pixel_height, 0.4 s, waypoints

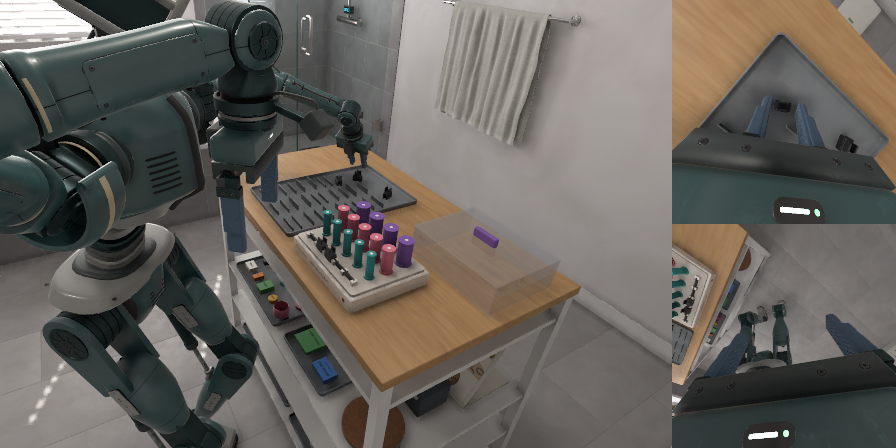R -89 283 463, 0 100 0, -18 0 -98, 110. L 102 588 1326, 21 90 37, 86 1 -52, 34. Base. Camera 662, 2 53 85, 100 -5 0

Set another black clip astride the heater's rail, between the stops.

R254214379 L357164064500500500500 B500500500
